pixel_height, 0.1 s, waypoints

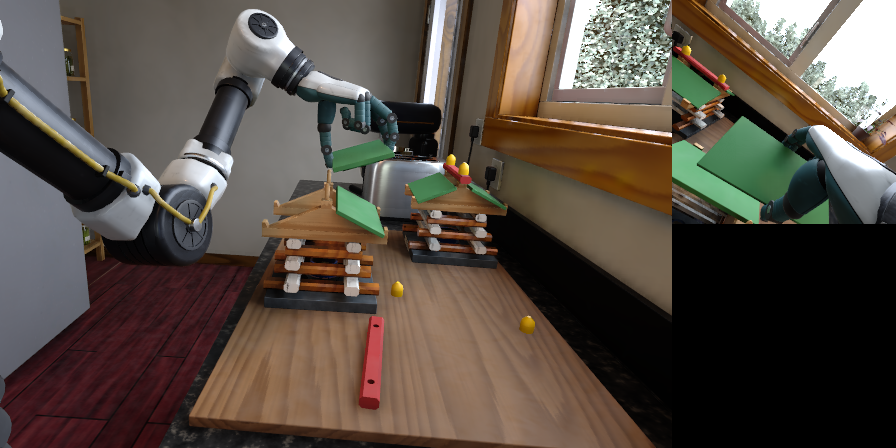R 42 84 711, 33 94 1, 94 -33 1, 83, tips 15 -2 125, 24 95 126, 6 95 125, -10 43 56, -22 42 51. Base. Camera 366, 2 28 96, 100 -6 0

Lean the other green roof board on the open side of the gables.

R315146278500501491486t501523501i499487501m500486499r500500500l501499501 B500500500
